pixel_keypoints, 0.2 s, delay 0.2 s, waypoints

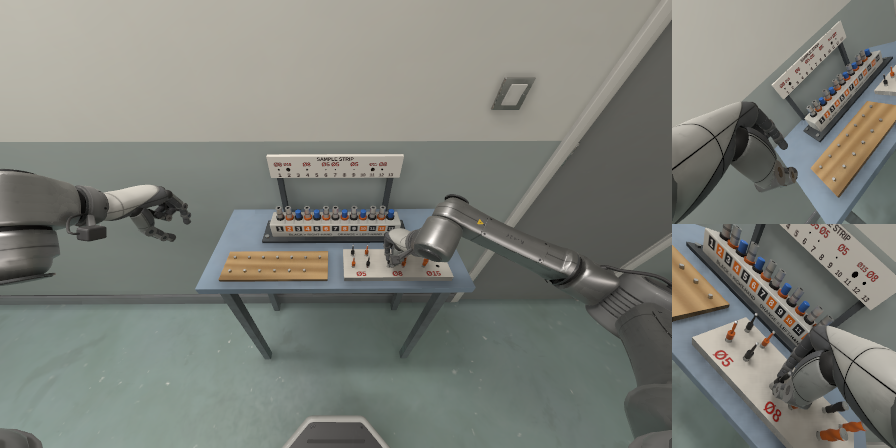R 165 109 689, -1 71 70, -27 -68 68, 0, tips 16 38 134, 18 61 135, 7 48 76, -11 44 68. L -361 8 518, 7 57 82, -33 79 -53, 18, tips 15 -27 134, 17 -75 136, 7 -47 80, -11 -44 71. Base. Head 0 43. Camera 594, 0 -72 -69

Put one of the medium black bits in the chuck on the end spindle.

R547480455541528465540523457t501509497i502491497m500500496r500501496 L301450500335516497349492503t500500500i500500500m499499499r500500500 B500500500 E500499
